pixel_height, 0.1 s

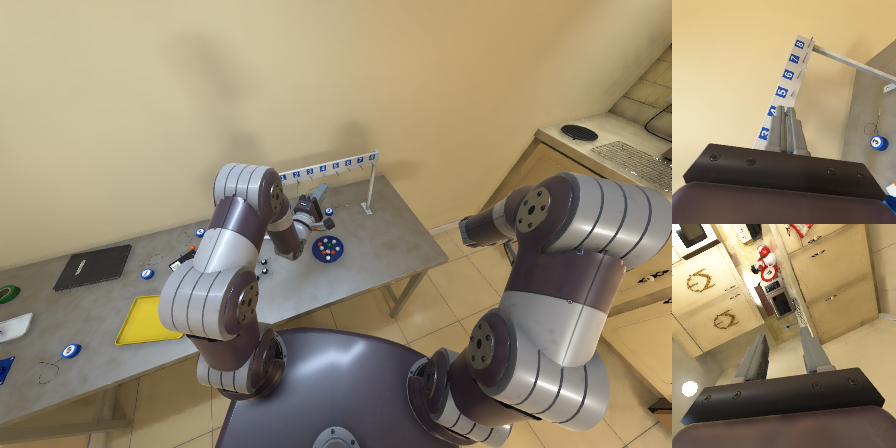R 529 443 351, 96 19 22, -23 96 18, 46. L -42 492 539, 39 -12 91, 18 98 5, 2. Base. Head 9 51. Camera 776, 0 78 63, 100 0 0

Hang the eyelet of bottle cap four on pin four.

R545224333 L324187278505504495498 B500500500 E499500
